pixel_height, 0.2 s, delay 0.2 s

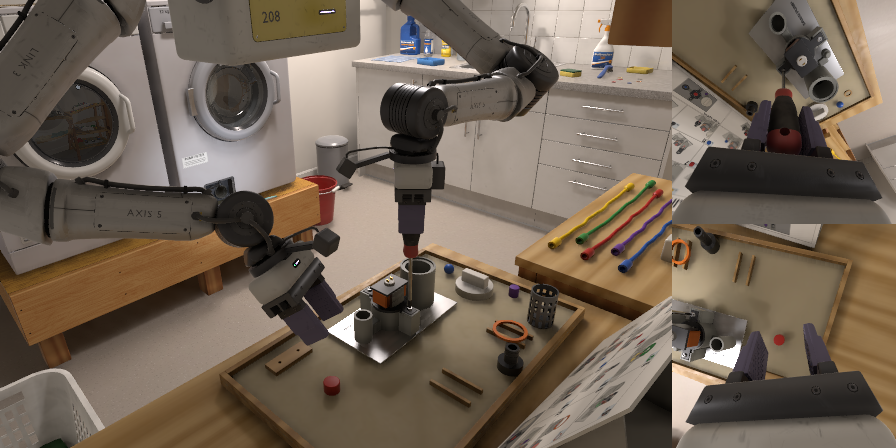R -37 407 543, 56 80 -21, -35 0 -94, 46. L 105 334 699, 0 100 0, 10 0 99, 32. Base. Camera 570, -2 43 90, 100 4 0

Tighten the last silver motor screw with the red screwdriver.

R320320163 L409222230500542500468 B500500500
